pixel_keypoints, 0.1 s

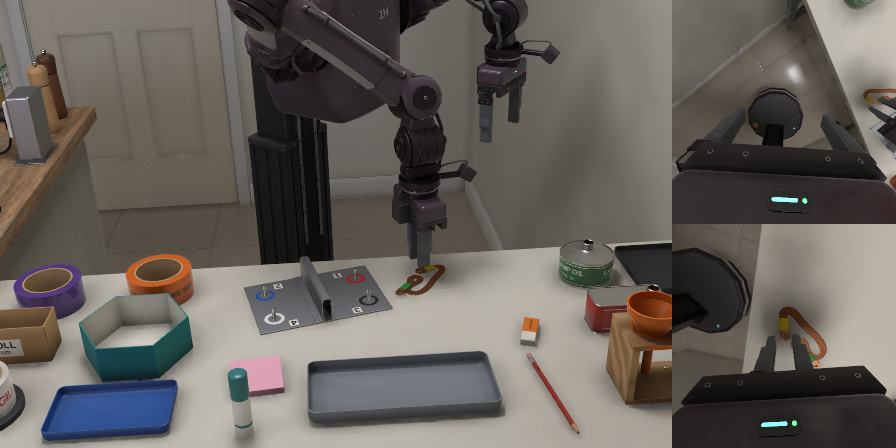R 145 55 1415, 4 89 45, 37 40 -84, 23. L 309 -185 1526, 5 89 45, -58 39 -72, 110. Camera 723, -5 -89 -45

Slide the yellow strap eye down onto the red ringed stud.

R585457504579542504590558504 L665259500647368500676337500
